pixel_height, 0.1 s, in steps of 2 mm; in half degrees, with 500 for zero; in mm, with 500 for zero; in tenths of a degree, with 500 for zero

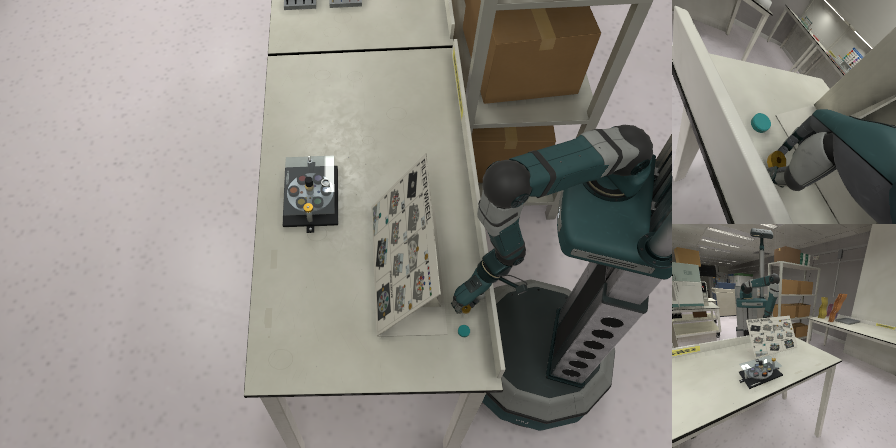R 265 1650 722, 0 100 0, -90 0 -43, 12, tips 15 27 125, 15 64 126, 6 44 71. Base. Camera 2565, -5 85 52, 100 6 0

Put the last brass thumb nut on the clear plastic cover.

R464306458500500500488t500510498i501491498m500500498 B500500500
